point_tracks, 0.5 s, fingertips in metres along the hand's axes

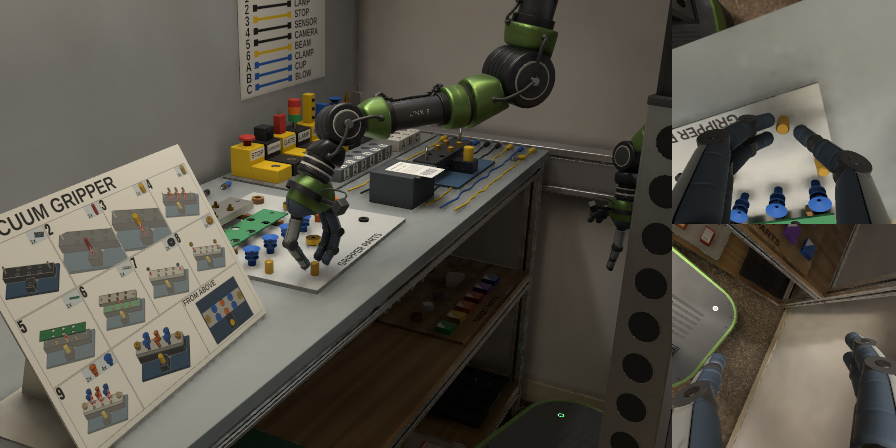R 663 41 1949, -15 64 75, -4 -76 64, 126, tips 0 -75 146, 12 74 147, -12 74 147. L -39 58 1373, 4 92 38, -77 27 -58, 20, tips 0 19 146, 12 -18 146, -12 -18 147. Base. Camera 1440, 1 -94 -35
0: (622.9, 207.9, 1.859)
1: (610.0, 263.1, 1.902)
2: (594.9, 217.3, 1.996)
3 thumb: (0.000, -0.075, 0.146)
4 index: (0.012, 0.074, 0.147)
5 middle: (-0.012, 0.074, 0.147)
10: (309.2, 192.0, 1.327)
11: (303.4, 259.9, 1.361)
12: (321.6, 253.0, 1.385)
13 thumb: (0.000, 0.019, 0.146)
14 index: (0.012, -0.018, 0.146)
15 middle: (-0.012, -0.018, 0.147)
base: (0.000, 0.000, 0.000)

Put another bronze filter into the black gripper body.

0: (622.8, 207.9, 1.859)
1: (610.0, 263.1, 1.902)
2: (594.9, 217.3, 1.996)
10: (309.3, 195.9, 1.329)
11: (304.6, 263.2, 1.365)
12: (320.6, 257.1, 1.385)
13 thumb: (0.000, 0.014, 0.146)
14 index: (0.012, -0.015, 0.146)
15 middle: (-0.012, -0.014, 0.147)
